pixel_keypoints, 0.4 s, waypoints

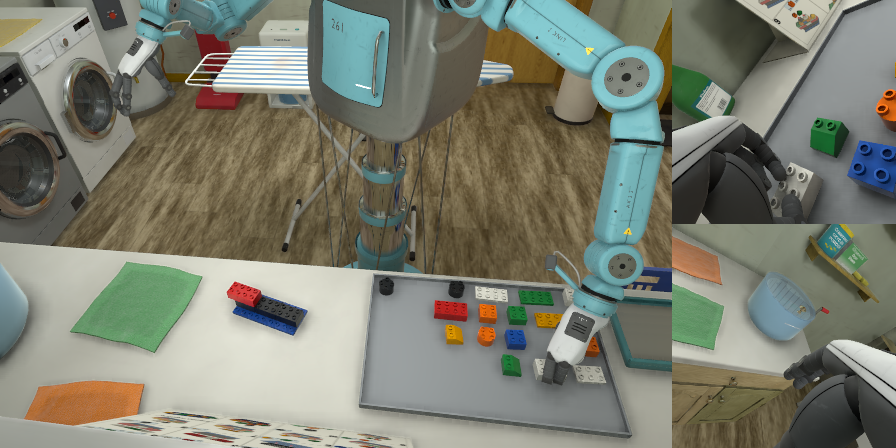R -434 -285 1090, 4 73 68, -73 49 -48, 96, tips 15 -12 123, 21 106 124, 4 106 125. L 382 258 833, 4 73 68, 56 -58 59, 9, tips 18 -29 107, 18 -63 108, 7 -44 74. Base. Camera 794, -5 -73 -68

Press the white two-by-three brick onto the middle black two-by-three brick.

R295240500 L733649490714702488712715494t500490496i502512495m500500495 B500500500
